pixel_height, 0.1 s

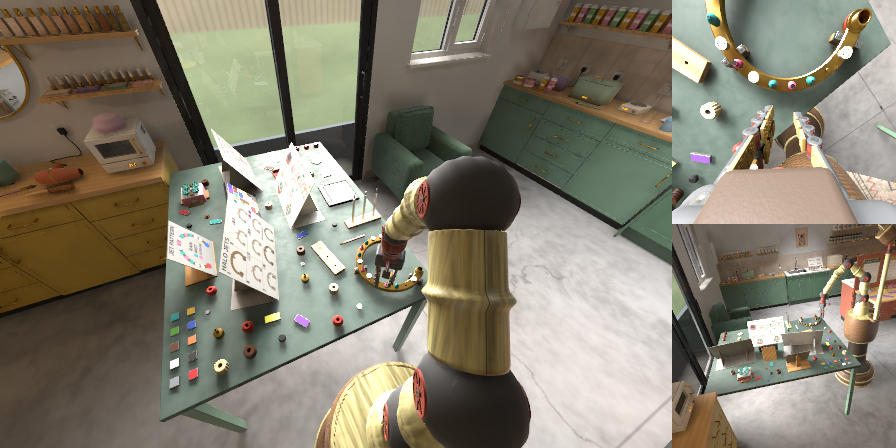R 179 807 487, 1 100 1, 96 0 -28, 32. Base. Camera 950, 0 72 70, 100 0 0

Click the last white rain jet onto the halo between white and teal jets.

R370285143500485501500
